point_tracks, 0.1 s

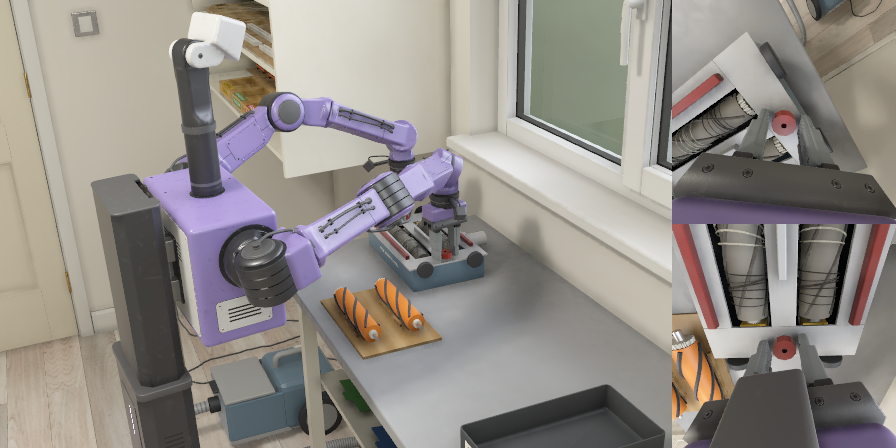R 257 65 2042, 6 92 39, 88 -24 40, 38. L 177 -27 2267, 6 92 40, 42 -39 82, 39. Base. Camera 964, -6 -92 -40
0: (443.3, 203.5, 1.995)
1: (433.8, 253.7, 2.031)
2: (454.2, 247.6, 2.054)
10: (401.1, 169.5, 2.219)
11: (406.5, 208.4, 2.291)
12: (398.6, 216.9, 2.243)
base: (0.000, 0.000, 0.000)

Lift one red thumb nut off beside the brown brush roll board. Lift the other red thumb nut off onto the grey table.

0: (443.4, 203.3, 1.995)
1: (431.7, 250.4, 2.047)
2: (456.5, 250.6, 2.038)
10: (401.1, 169.3, 2.220)
11: (412.0, 209.9, 2.279)
12: (393.2, 215.2, 2.255)
